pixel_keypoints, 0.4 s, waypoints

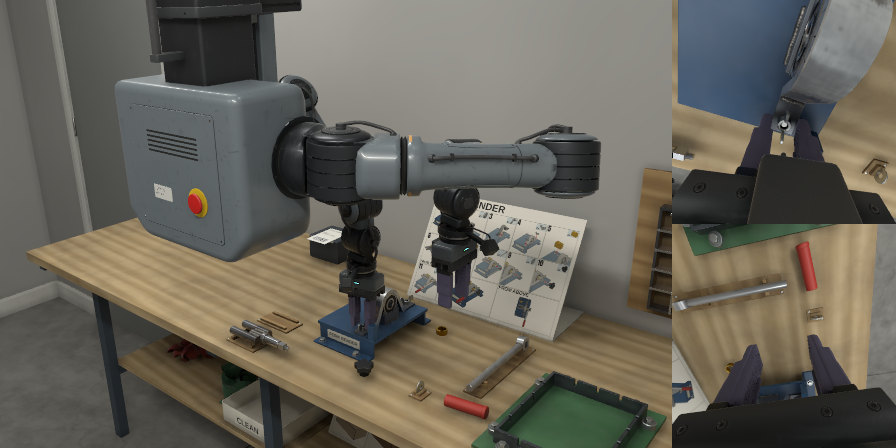R 240 146 1382, 3 94 34, -66 27 -70, 52. L 62 226 1579, 3 94 34, 84 16 -52, 27. Base. Camera 818, -3 -94 -34

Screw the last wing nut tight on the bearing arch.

R617523500625596500606614500 L524566497535633509516638486 B500500500
